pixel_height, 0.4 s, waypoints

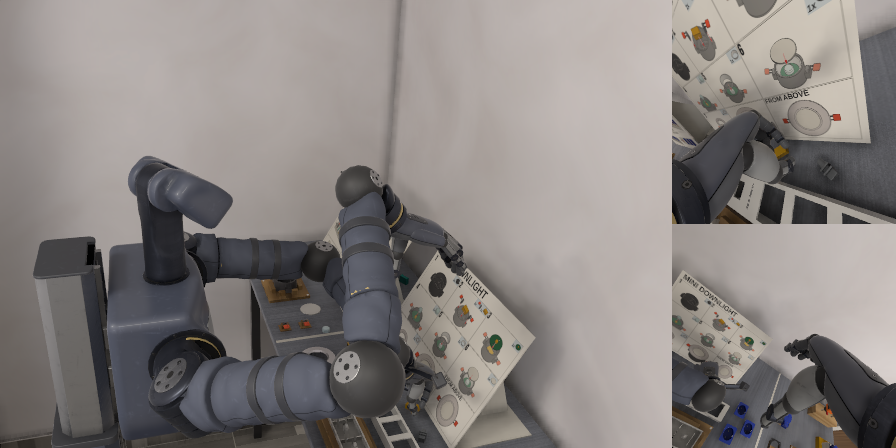R 170 558 996, 14 99 5, 93 -15 34, 96, tips 15 -12 123, 21 106 124, 4 106 125, -13 107 122, -28 104 102. L 216 971 1132, 0 100 0, -63 0 -78, 5, tips 15 -33 123, 16 -63 124, 6 -43 67, -10 -40 60, -21 -40 54. Base. Camera 1006, 2 43 90, 100 -4 0

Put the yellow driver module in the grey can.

R420271448t500500500 L414388057500499500508t500506501i499496501m500500507r500500506l500501506 B500500500
